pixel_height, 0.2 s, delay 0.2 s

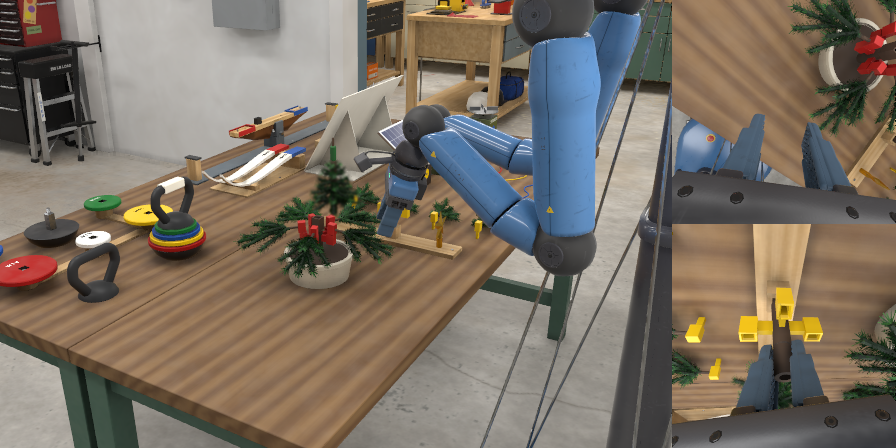R 138 636 1695, -42 90 12, -28 0 -96, 18. L 90 540 1288, -27 93 25, 4 -25 97, 40. Base. Camera 763, 0 39 92, 100 1 0

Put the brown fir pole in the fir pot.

R392178170501500500482 L384221223 B500500500
